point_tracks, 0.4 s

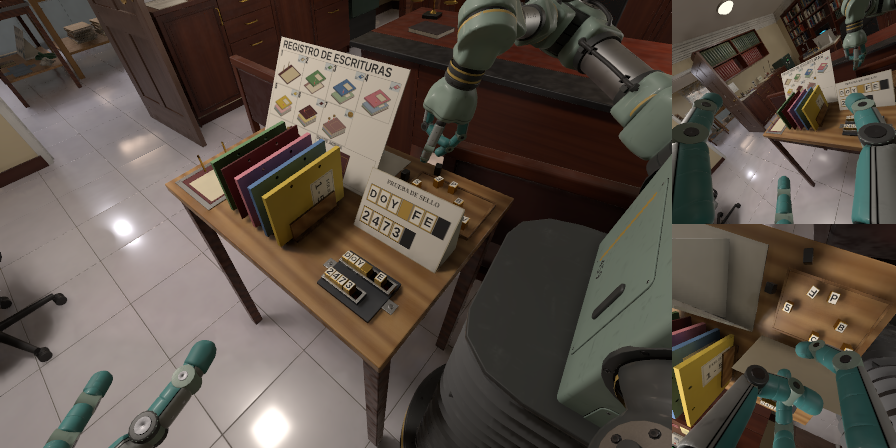R 193 -155 676, -14 60 79, 56 71 -44, 35, tips 0 29 102, 21 12 147, -21 12 147. L -184 100 251, 7 -69 72, 100 1 -8, 142, tips 0 82 147, 71 -41 147, -71 -41 147. Camera 1411, -8 -68 -73
0: (452.4, 95.9, 0.581)
1: (418.9, 140.4, 0.688)
2: (437.2, 156.6, 0.663)
3: (0.000, 0.029, 0.102)
4: (0.021, 0.012, 0.147)
5: (-0.021, 0.012, 0.147)
10: (-45.6, 583.5, 0.165)
11: (197.7, 357.2, 0.245)
12: (0.9, 347.4, 0.258)
13: (0.000, 0.082, 0.147)
14: (0.071, -0.041, 0.147)
15: (-0.071, -0.041, 0.147)

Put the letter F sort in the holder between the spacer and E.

0: (446.0, 116.9, 0.683)
1: (429.2, 157.4, 0.788)
2: (445.7, 169.1, 0.754)
4: (0.021, 0.012, 0.148)
10: (-45.7, 582.6, 0.165)
11: (197.3, 357.1, 0.245)
12: (0.9, 347.2, 0.259)
